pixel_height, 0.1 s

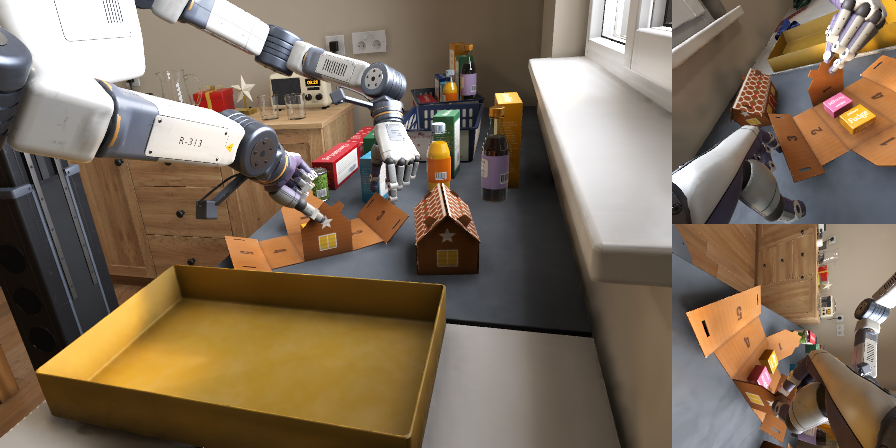R -62 288 762, 61 76 23, -35 0 93, 0, tips 15 33 123, 18 44 123, 7 45 63, -10 43 56, -22 42 51. L 63 320 923, -20 98 4, -30 -10 95, 51, tips 15 -2 124, 14 -92 126, 6 -44 74, -10 -40 66, -22 -39 59. Base. Camera 369, -3 38 93, 100 9 0

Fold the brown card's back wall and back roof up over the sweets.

R314217073500500501500t504516495i502486493m500500500r500499500l500500500 L373185070494501517499t500500500i501500500m500500500l500500500 B500500500
